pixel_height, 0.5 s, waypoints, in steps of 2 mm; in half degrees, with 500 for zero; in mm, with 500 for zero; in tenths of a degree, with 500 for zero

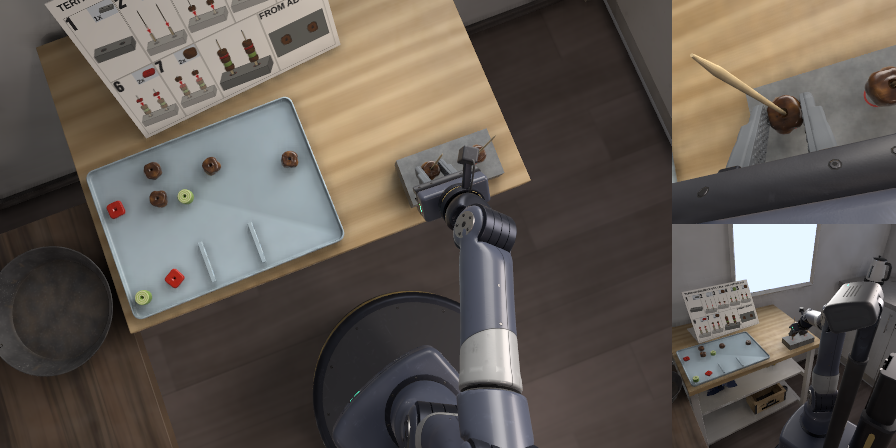R 157 967 211, -20 79 58, 95 0 33, 31. Base. Camera 1869, -1 99 12, 100 1 0

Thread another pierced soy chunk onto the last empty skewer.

R430170447500500500496 B500500500
